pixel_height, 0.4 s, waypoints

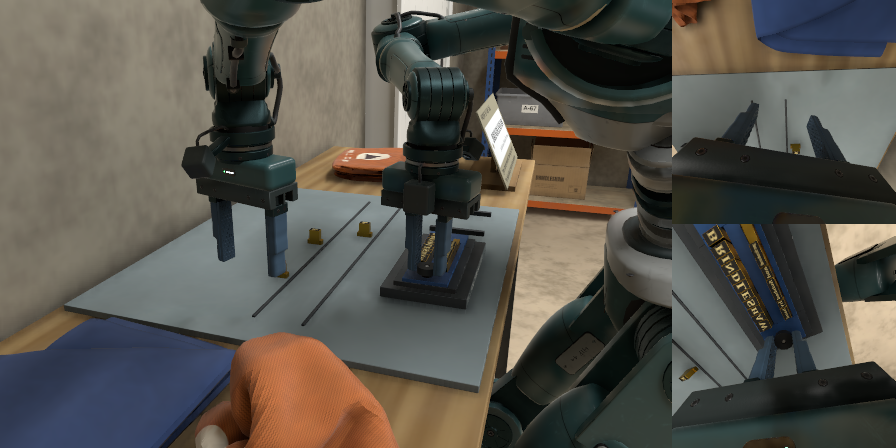R 112 298 680, 0 100 0, 85 0 -52, 24. L -101 265 625, 0 100 0, -82 0 58, 68. Base. Camera 355, 0 34 94, 100 1 0

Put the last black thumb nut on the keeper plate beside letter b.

R427261057500490499515 L250256090 B500500500
